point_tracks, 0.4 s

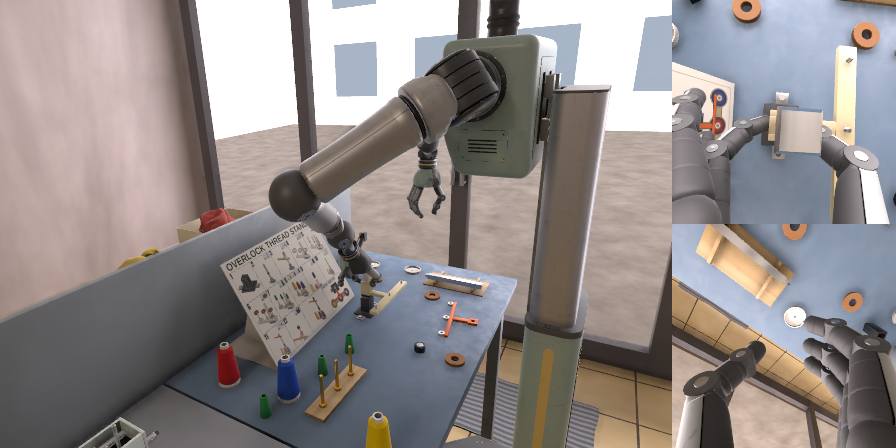R 304 -45 1467, 5 95 32, -98 11 -17, 36, tips 0 -27 145, 23 28 147, 0 26 147, -23 27 147. L 91 173 1311, 34 62 70, 85 12 -51, 21, tips 0 20 144, 23 -79 145, 0 -19 146, -23 -79 145. Base. Camera 701, -5 -94 -33
0: (426.4, 174.5, 1.428)
1: (433.5, 208.7, 1.472)
2: (417.7, 210.4, 1.462)
3: (0.000, -0.027, 0.145)
4: (0.023, 0.028, 0.147)
5: (0.000, 0.026, 0.147)
6: (-0.023, 0.027, 0.147)
10: (352.9, 258.0, 1.227)
11: (371.4, 281.9, 1.301)
12: (359.2, 279.4, 1.322)
13: (0.000, 0.020, 0.144)
14: (0.023, -0.079, 0.145)
15: (0.000, -0.019, 0.146)
16: (-0.023, -0.079, 0.145)
base: (0.000, 0.000, 0.000)

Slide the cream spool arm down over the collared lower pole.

0: (426.3, 174.4, 1.428)
1: (446.0, 207.3, 1.479)
2: (404.9, 211.7, 1.455)
3: (0.000, -0.077, 0.145)
4: (0.023, 0.095, 0.134)
5: (0.000, 0.074, 0.147)
6: (-0.023, 0.096, 0.134)
10: (352.8, 258.2, 1.227)
11: (369.3, 281.7, 1.304)
12: (361.4, 280.1, 1.318)
13: (0.000, -0.002, 0.134)
15: (0.000, 0.016, 0.127)
